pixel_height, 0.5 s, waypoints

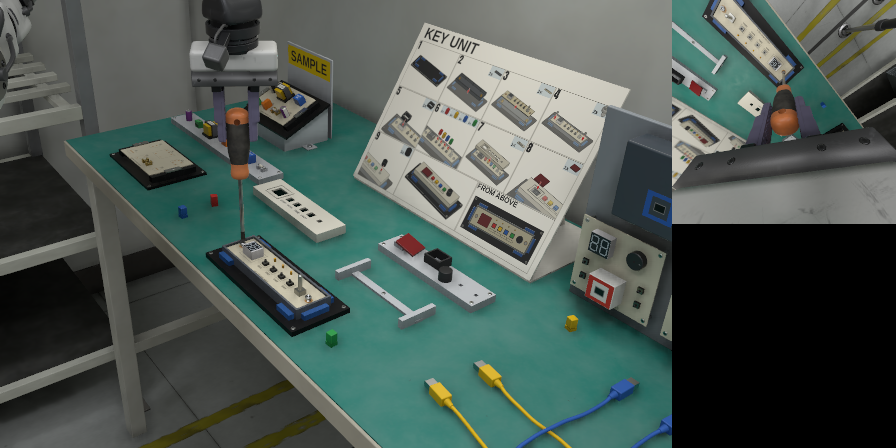R -128 398 960, 0 100 2, -100 0 -9, 31. Base. Camera 602, 1 49 87, 100 -2 0

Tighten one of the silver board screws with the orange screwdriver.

R237130204500368500491 B500500500
